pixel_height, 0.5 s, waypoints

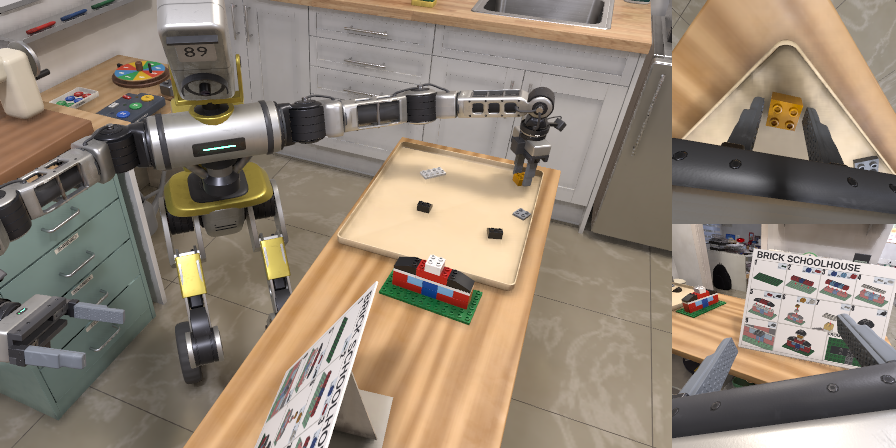R -330 605 520, 99 7 -10, -7 -33 -94, 110. L 495 794 1233, 0 100 0, 20 0 -98, 44. Base. Camera 818, 0 61 79, 100 -1 0

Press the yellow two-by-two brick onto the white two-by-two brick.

R096335213499499500500 L521175023500500500464 B499500500
